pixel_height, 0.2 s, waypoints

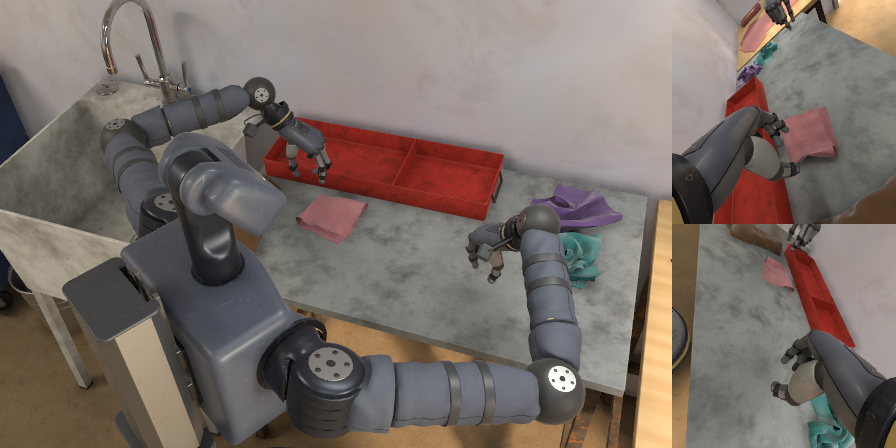R 234 1042 959, 0 100 -1, -52 1 86, 19, tips 15 23 124, 15 71 125, 6 43 74, -9 40 66, -21 39 60. L -125 1024 1271, 0 100 0, -95 0 31, 41, tips 15 -15 126, 22 -82 128, 6 -60 117, -10 -40 66, -21 -39 59. Base. Camera 1141, -4 68 73, 100 6 0

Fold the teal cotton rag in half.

R482269100500500500499t500499500i500500500m500500500r500500500l500499500 L308173118500500500528t500527497i493476496m500516459r500500500l500500500 B500500500
